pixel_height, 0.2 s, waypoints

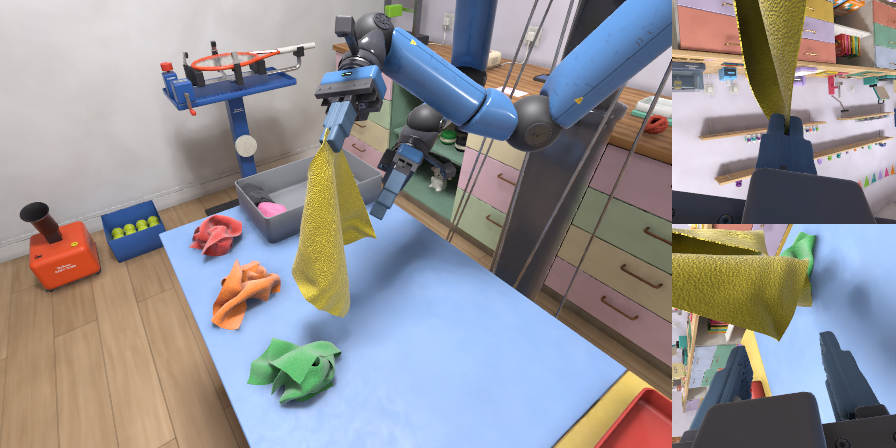R 77 419 589, -48 45 -76, -13 81 56, 56. L -13 233 495, -32 44 -84, 86 -23 -45, 2. Base. Camera 607, -2 62 79, 100 3 0

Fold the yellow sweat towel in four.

R383207192514499528503 L329139375501500501498 B500500500
